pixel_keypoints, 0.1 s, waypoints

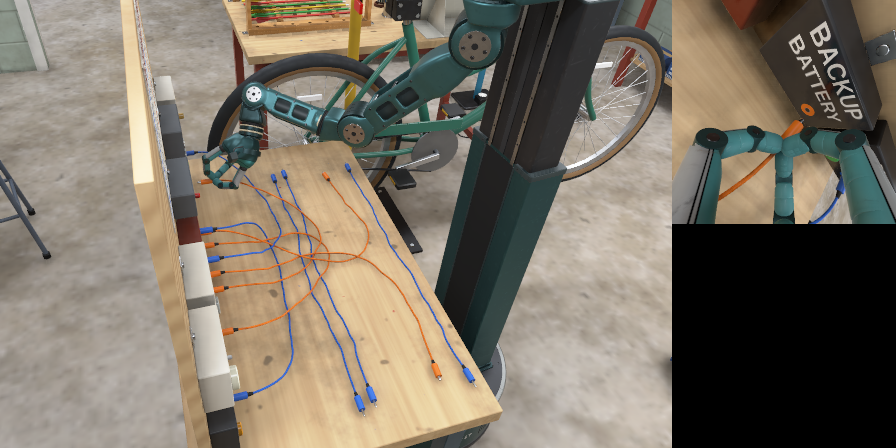R -316 -110 1416, -70 64 31, -56 -77 30, 1, tips 0 -10 137, 5 3 134, -9 5 137. Base. Camera 938, 5 -75 -66

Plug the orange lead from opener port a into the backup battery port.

R405387500376438500374432498t500507495i495497496m511494492 B500500500
